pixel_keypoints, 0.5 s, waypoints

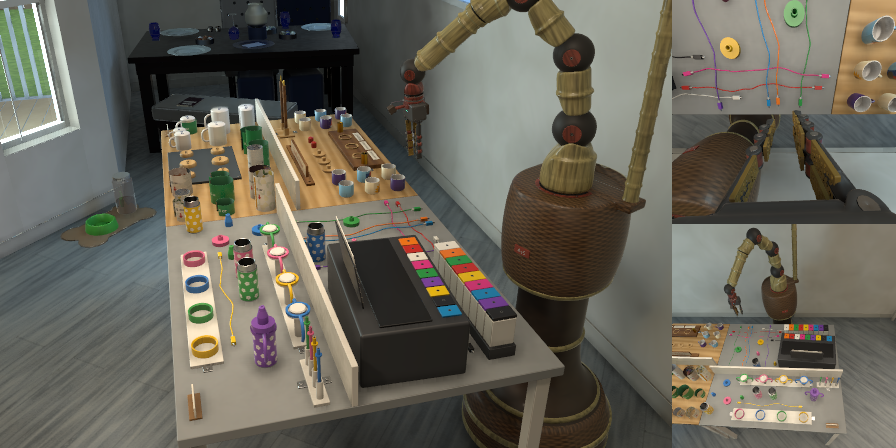R 275 -250 2264, 10 87 49, -29 -45 85, 28. Base. Camera 1102, -1 -88 -47

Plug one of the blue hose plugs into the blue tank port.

R577340502581393502576385502 B514523501
